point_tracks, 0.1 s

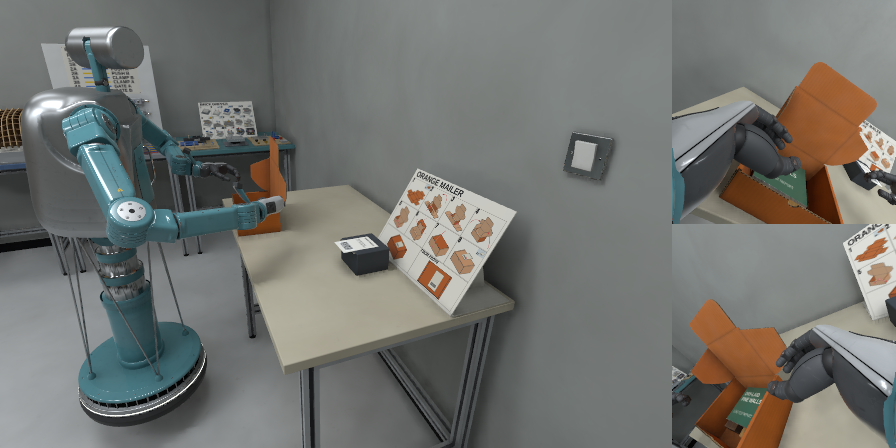R -231 -74 1251, -37 -12 92, 92 -15 35, 24, tips 15 27 125, 21 66 125, 4 67 125. L -404 -179 1456, 72 50 -48, -66 29 -69, 24, tips 16 -27 124, 21 -66 125, 4 -66 126. Base. Camera 1366, 1 -92 -40
0: (273.7, 203.3, 1.140)
1: (259.2, 201.7, 1.243)
2: (272.4, 200.1, 1.259)
3: (0.015, 0.027, 0.125)
4: (0.021, 0.066, 0.125)
5: (0.004, 0.067, 0.125)
10: (213.5, 163.9, 1.514)
11: (226.1, 178.1, 1.441)
12: (235.8, 175.8, 1.472)
13: (0.016, -0.027, 0.124)
14: (0.021, -0.066, 0.125)
15: (0.004, -0.066, 0.126)
base: (0.000, 0.000, 0.000)

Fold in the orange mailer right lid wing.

0: (290.2, 201.6, 1.130)
1: (274.4, 199.9, 1.234)
2: (287.6, 198.4, 1.249)
3: (0.015, 0.027, 0.124)
4: (0.021, 0.067, 0.125)
10: (213.7, 164.0, 1.515)
11: (226.1, 178.1, 1.441)
12: (235.9, 175.8, 1.472)
14: (0.021, -0.066, 0.126)
15: (0.004, -0.067, 0.126)
